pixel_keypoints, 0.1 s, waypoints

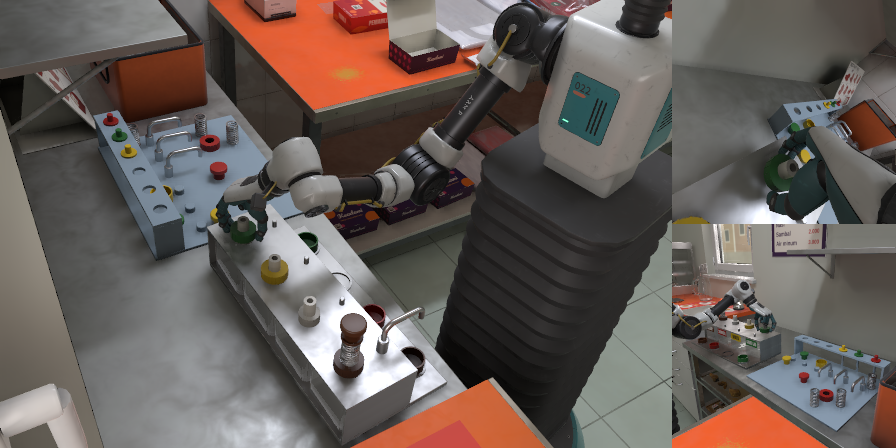R -179 11 1320, -6 74 67, -90 -32 28, 51, tips 15 14 124, 24 80 125, 6 80 125, -10 41 57, -22 41 52. Base. Camera 1834, 7 -74 -67

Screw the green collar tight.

R406435500426512505388503495t500498500i500502500m500502500r500500501l500499504 B500500500
